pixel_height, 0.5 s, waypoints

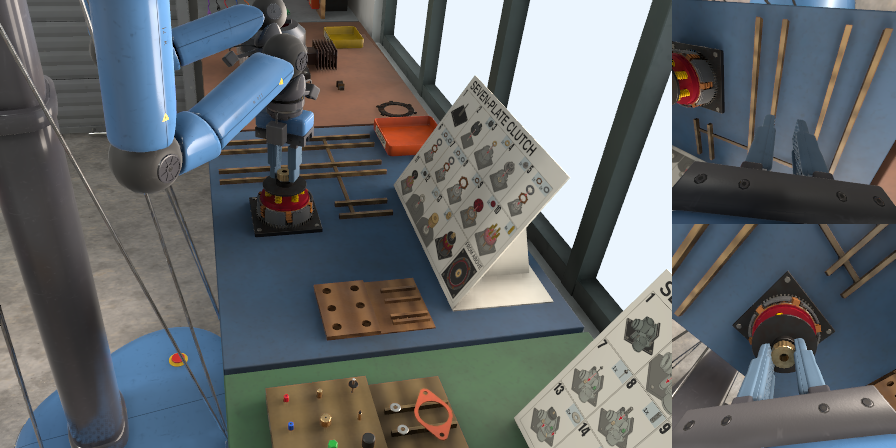R -70 596 1027, 0 100 1, 94 0 -33, 27. L -111 601 1256, 6 94 -34, -16 34 93, 24. Base. Camera 697, 3 57 82, 100 -4 0

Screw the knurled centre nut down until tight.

R284171101500503500515 L272119097 B500500500
